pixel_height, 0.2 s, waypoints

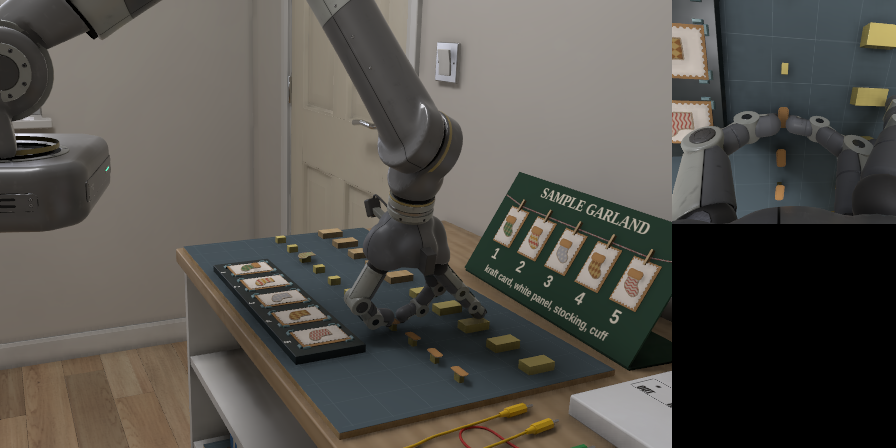R 92 403 958, -5 96 26, 91 -7 41, 5, tips 0 -16 158, 30 119 161, 0 12 160, -30 120 161. Base. Camera 427, 1 26 96, 100 -2 0

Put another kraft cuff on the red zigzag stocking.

R394317028500500500495t500503499i500493505m500497498r500493505 B500500500
